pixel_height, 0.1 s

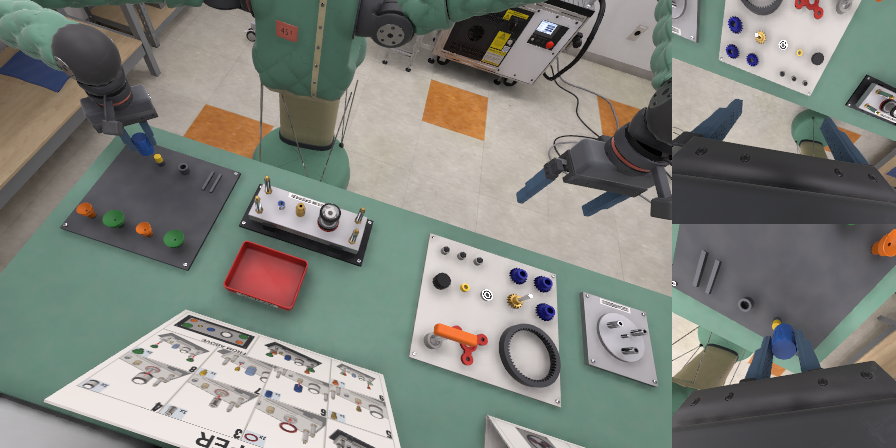R -353 593 466, -1 100 0, -86 0 -51, 31. L 433 405 266, 0 100 0, -99 0 14, 110. Base. Camera 678, 12 89 44, 99 -13 0

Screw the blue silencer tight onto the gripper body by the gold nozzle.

R156142105500498500489 L557201273 B500500500
